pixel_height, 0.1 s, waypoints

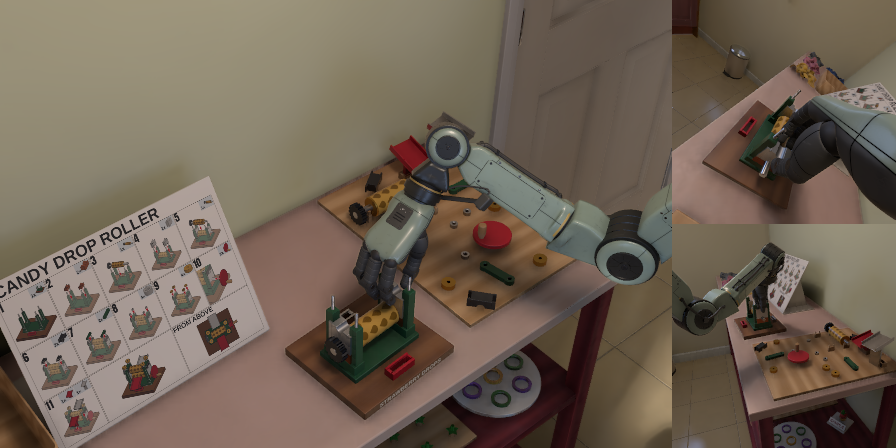R 104 1237 1257, -2 100 -1, -72 -2 -70, 28, tips 19 33 148, 28 80 150, 5 80 150, -16 80 145. Base. Camera 1358, 0 66 75, 100 0 0

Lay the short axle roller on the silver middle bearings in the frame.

R396282132501501499503t500498500i500502500m500502500r500502501 B501500500
